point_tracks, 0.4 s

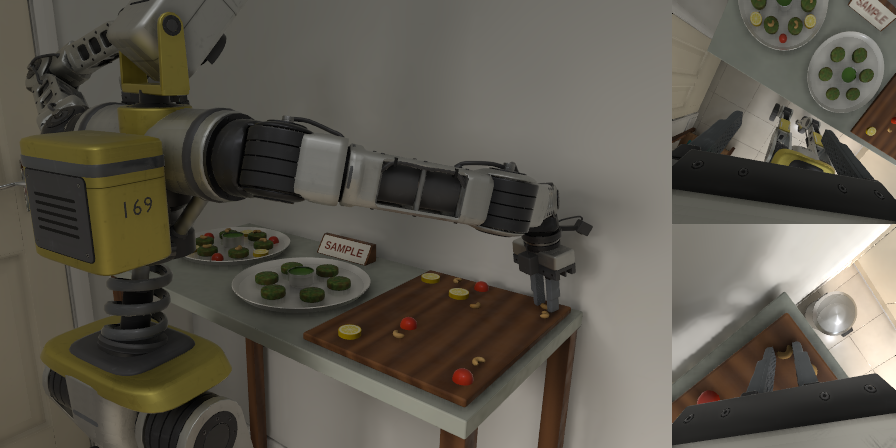R 403 149 1074, 19 92 35, 41 25 -88, 25. L -338 -167 1085, 6 92 40, 92 10 -37, 110. Base. Camera 462, 0 -96 -27
0: (541.0, 243.8, 1.032)
1: (536.7, 296.2, 1.094)
2: (553.8, 304.8, 1.054)
10: (148.7, 73.8, 1.038)
11: (188.2, 138.5, 1.061)
12: (134.2, 135.5, 1.110)
base: (0.000, 0.000, 0.000)

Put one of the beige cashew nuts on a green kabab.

0: (542.1, 232.2, 1.027)
1: (538.2, 285.7, 1.087)
2: (554.4, 293.5, 1.050)
